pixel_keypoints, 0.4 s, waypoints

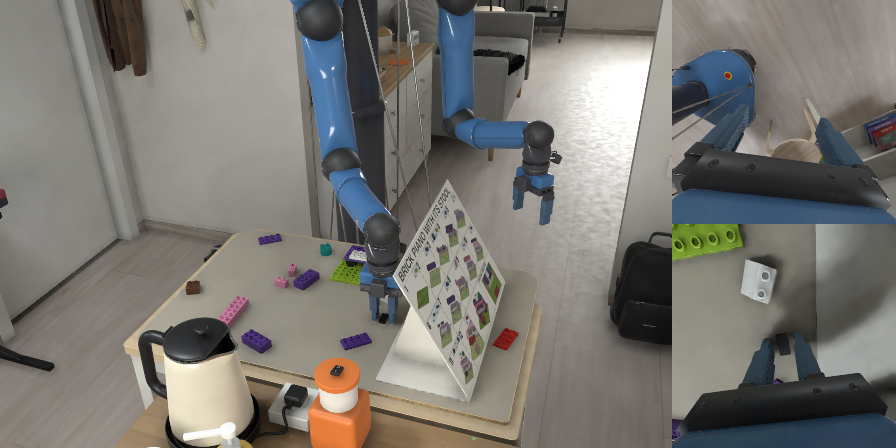R 110 207 1491, 6 87 49, 94 11 -31, 30. L 530 -32 1771, 6 87 49, 45 41 -79, 94. Base. Camera 938, -6 -87 -49

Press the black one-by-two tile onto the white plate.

R546568500542633497551635503 L697421500 B500500500
